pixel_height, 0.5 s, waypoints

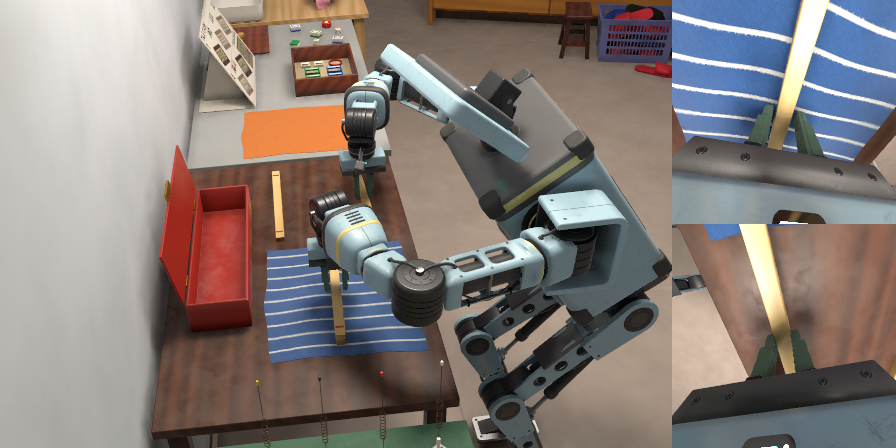R 15 1089 1633, 0 100 0, -99 0 -14, 21. L -58 1119 1312, 1 100 -1, 100 -1 7, 31. Base. Camera 1154, -3 59 81, 100 5 0

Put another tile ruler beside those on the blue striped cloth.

R347218068500503500479 L333280061
